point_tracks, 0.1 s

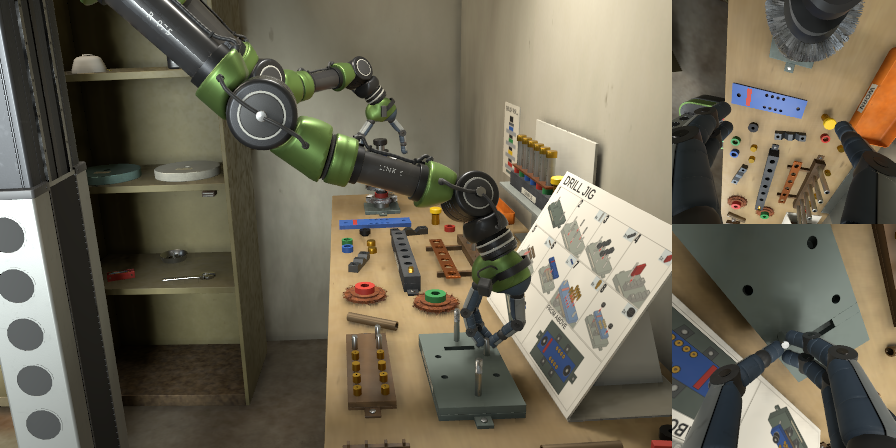R 250 184 1014, -9 94 32, -88 -23 42, 0, tips 0 -9 145, 12 10 147, -12 4 145. L 134 -214 1805, 5 96 29, 99 -9 13, 115, tips 0 67 146, 12 -65 147, -12 -65 147. Base. Camera 531, -4 -96 -29
0: (500.9, 268.3, 0.975)
1: (493.9, 337.5, 1.010)
2: (481.9, 333.8, 1.018)
3: (0.000, -0.009, 0.145)
4: (0.012, 0.010, 0.147)
5: (-0.012, 0.004, 0.145)
10: (380.0, 108.0, 1.771)
11: (403.5, 147.9, 1.814)
12: (358.3, 151.2, 1.796)
13: (0.000, 0.067, 0.146)
14: (0.012, -0.065, 0.147)
15: (-0.012, -0.065, 0.147)
base: (0.000, 0.000, 0.000)

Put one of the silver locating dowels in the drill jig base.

0: (501.7, 270.2, 0.977)
1: (494.7, 339.3, 1.011)
2: (482.7, 335.6, 1.019)
3: (0.000, -0.004, 0.143)
4: (0.012, 0.002, 0.144)
10: (380.2, 108.1, 1.771)
11: (403.8, 148.0, 1.814)
12: (358.5, 151.3, 1.796)
14: (0.012, -0.066, 0.146)
15: (-0.012, -0.066, 0.146)
